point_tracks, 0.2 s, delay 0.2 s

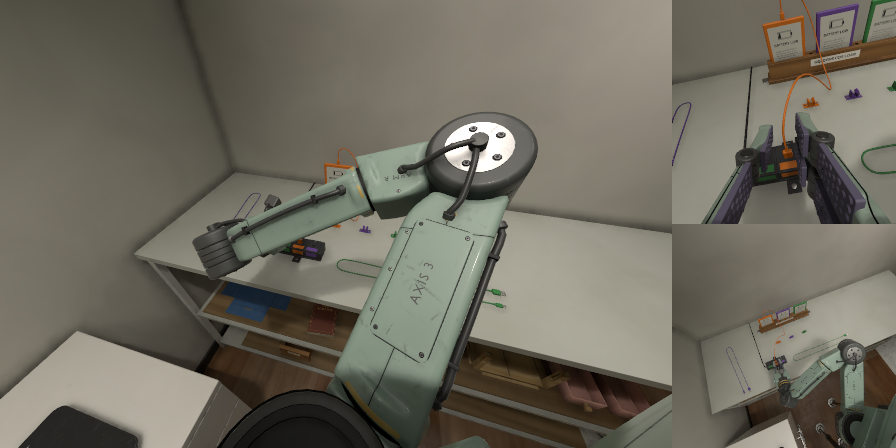R -118 0 590, 25 -18 95, 92 36 -17, 22. Base. Head -20 41. Camera 542, 0 -75 -66
0: (265.4, 232.9, 0.476)
1: (283.1, 219.9, 0.594)
2: (297.2, 225.7, 0.587)
base: (0.000, 0.000, 0.000)
head: (-0.348, 0.717)

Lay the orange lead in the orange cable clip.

0: (292.9, 173.0, 0.466)
1: (301.4, 194.3, 0.584)
2: (313.5, 202.5, 0.571)
head: (-0.346, 0.717)
